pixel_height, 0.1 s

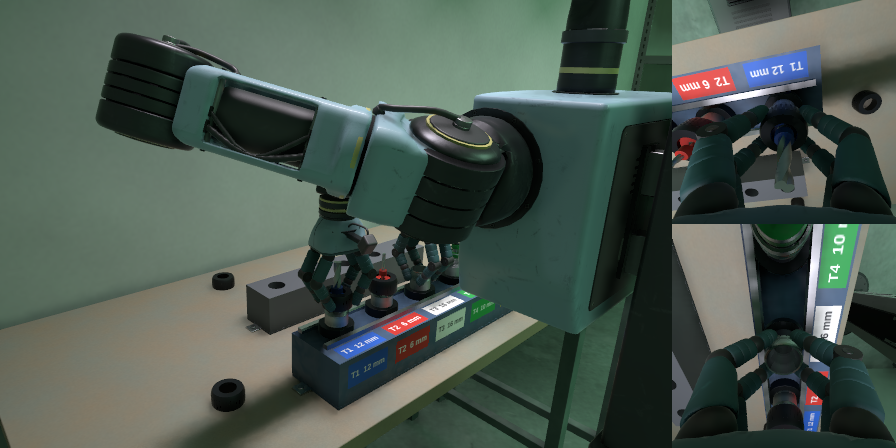R 166 369 852, 0 100 0, 66 0 -75, 12, tips 19 -14 129, 19 14 129, -19 14 129, -19 -14 129. L 9 348 713, 0 100 0, -86 0 -51, 29, tips 19 23 130, 19 -23 130, -19 -23 130, -19 22 130. Base. Camera 490, 1 31 95, 100 -2 0

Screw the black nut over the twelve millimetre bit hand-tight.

R420274121500500500488t500501499i500498499m500498499r500503499 L336295142500532500485t499476490i500536481m500536481r500465482 B500500500
